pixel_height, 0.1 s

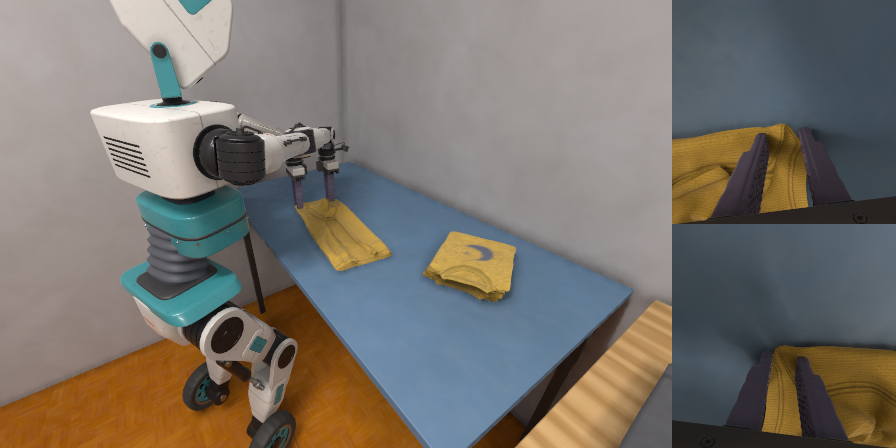R -44 539 1173, 2 100 -4, 36 -4 -93, 26. L -173 540 1119, 1 100 -4, -36 4 93, 34. Base. Camera 555, -2 50 87, 100 4 0

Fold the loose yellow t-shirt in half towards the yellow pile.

R329197011500500501491 L298204010500500500491 B500500500
